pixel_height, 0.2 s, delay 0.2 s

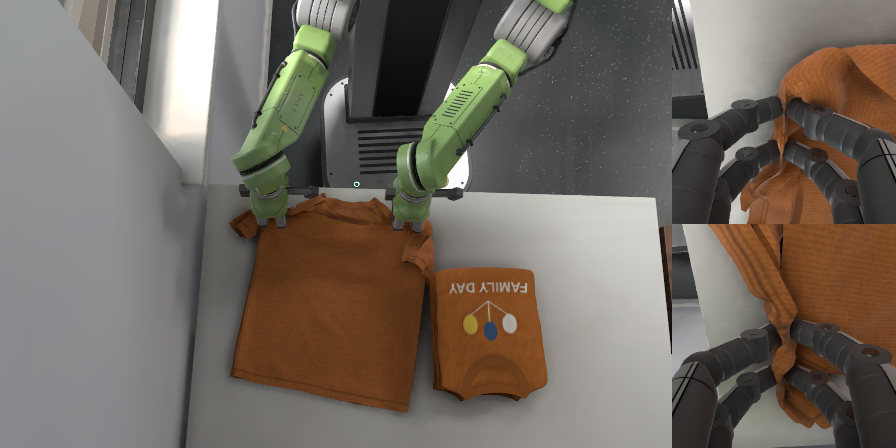R -123 1173 325, -1 100 -5, -2 -5 -100, 0, tips 17 -6 148, 18 10 148, -18 6 148, -18 -9 148. L 139 1173 318, 0 100 -5, -2 -5 -100, 0, tips 18 9 146, 18 -8 147, -18 -9 147, -18 6 147. Base. Camera 1203, 0 97 25, 100 0 0

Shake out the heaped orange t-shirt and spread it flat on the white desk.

R274210030500500500550t502473499i500522498m500526498r500475498 L404214030500500500499t501477487i500534478m500535477r500465476 B500500500
